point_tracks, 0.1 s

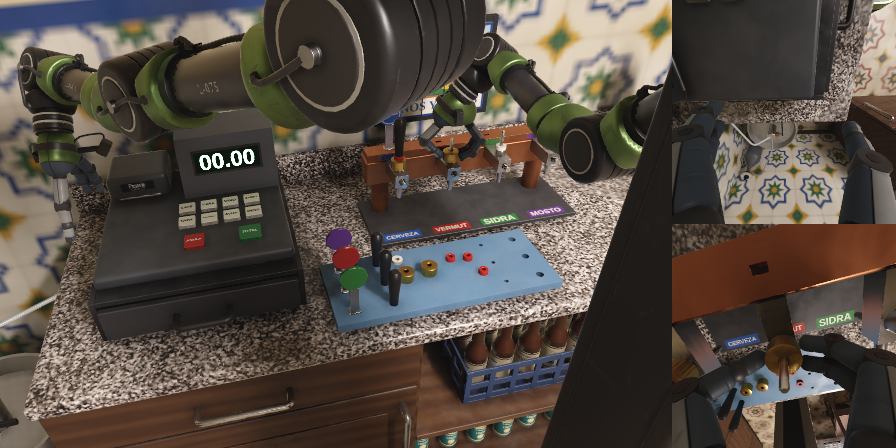R 255 -146 1194, 6 80 60, 100 -8 2, 31, tips 0 -26 128, 12 23 131, -12 23 131. L -456 -28 962, 4 80 60, 9 59 -80, 126, tips 0 75 145, 12 -74 147, -12 -74 147. Base. Camera 1687, -4 -80 -60
0: (453.6, 107.5, 1.122)
1: (438.2, 158.3, 1.194)
2: (461.1, 156.4, 1.195)
3: (0.000, -0.026, 0.128)
4: (0.012, 0.023, 0.131)
5: (-0.012, 0.023, 0.131)
10: (57.4, 148.2, 0.890)
11: (68.5, 232.0, 0.904)
12: (91.9, 185.3, 1.020)
13: (0.000, 0.075, 0.145)
14: (0.012, -0.074, 0.147)
15: (-0.012, -0.074, 0.147)
base: (0.000, 0.000, 0.000)

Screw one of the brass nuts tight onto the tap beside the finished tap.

0: (453.8, 106.7, 1.120)
1: (441.0, 160.9, 1.180)
2: (456.1, 152.7, 1.206)
3: (0.000, -0.028, 0.130)
4: (0.012, 0.022, 0.131)
5: (-0.012, 0.022, 0.131)
10: (57.1, 148.4, 0.890)
11: (68.2, 232.2, 0.903)
12: (91.6, 185.5, 1.020)
